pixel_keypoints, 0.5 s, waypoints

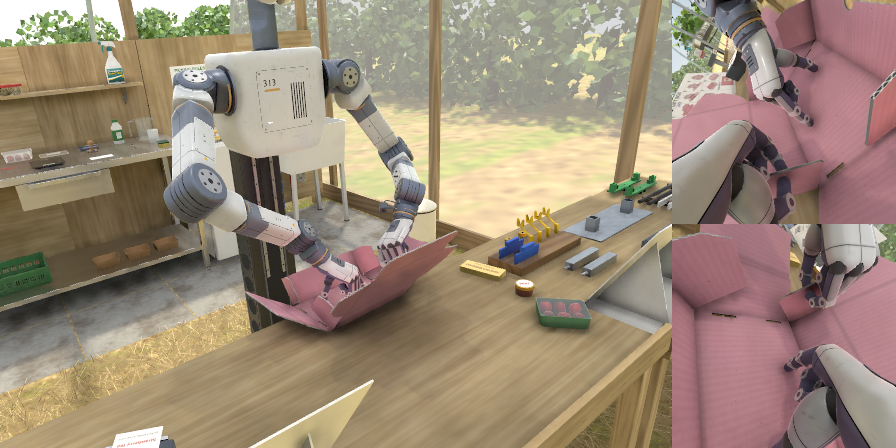R 29 201 1285, 8 93 37, 100 -6 -7, 69, tips 14 -12 122, 19 100 125, 6 43 74, -10 40 66, -22 39 60. L 167 127 1291, 26 96 8, 77 -25 59, 0, tips 16 -37 106, 19 -51 107, 7 -45 63, -10 -43 56, -22 -42 51. Base. Camera 669, -7 -93 -36

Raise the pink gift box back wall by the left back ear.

R505535489493596489523595488t501505501i495490502m500500500l501500500 L535517546557572518552576518t502492496i502509494m500500500r500500500l500500500 B500500500
